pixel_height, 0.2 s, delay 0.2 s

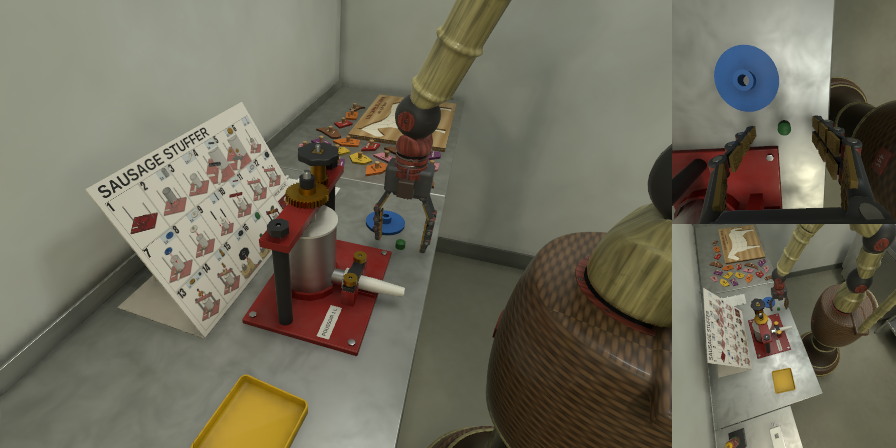R 156 531 700, 1 100 -1, 95 -1 -32, 90. Camera 560, 1 58 81, 100 -2 0

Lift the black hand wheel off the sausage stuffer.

R403205112
